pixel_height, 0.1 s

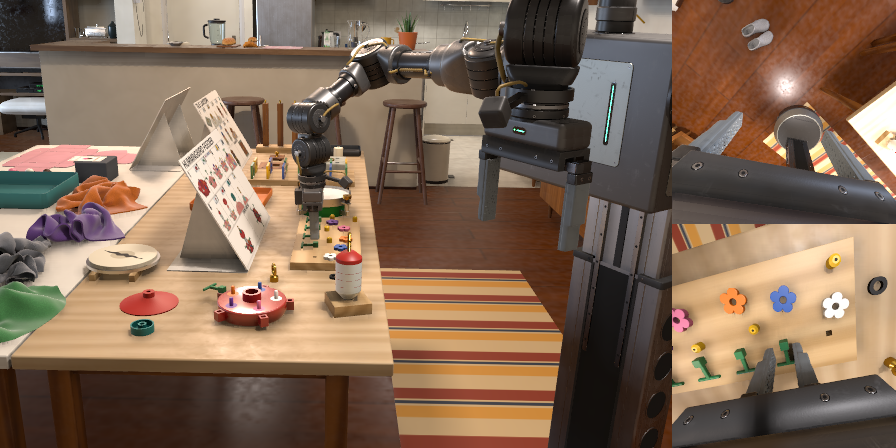R -44 538 1595, 5 100 0, -1 0 -100, 25. L 216 228 717, 0 100 0, -52 0 85, 110. Base. Camera 597, 0 31 95, 100 -2 0

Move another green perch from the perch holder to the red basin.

R314232058 L525223369 B500500500
